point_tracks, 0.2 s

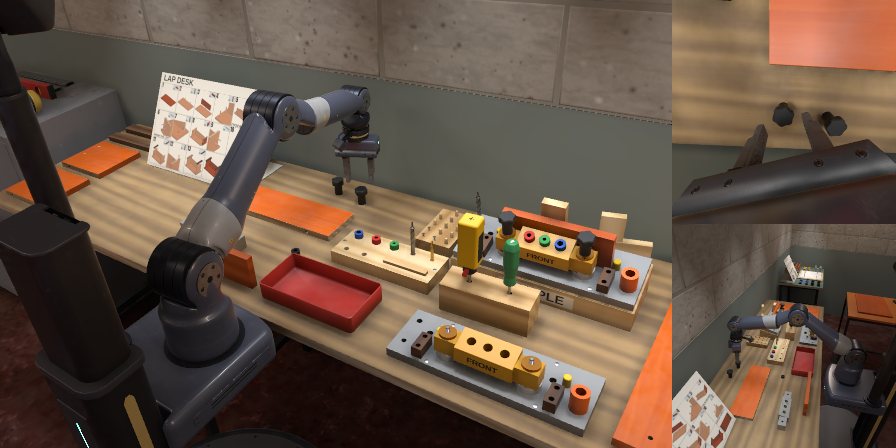R 64 -125 1676, 9 83 55, -96 -7 27, 52. Base. Camera 899, -9 -83 -55
0: (355.6, 136.3, 1.610)
1: (371.8, 177.3, 1.666)
2: (346.0, 176.0, 1.685)
base: (0.000, 0.000, 0.000)

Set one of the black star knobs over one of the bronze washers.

hold
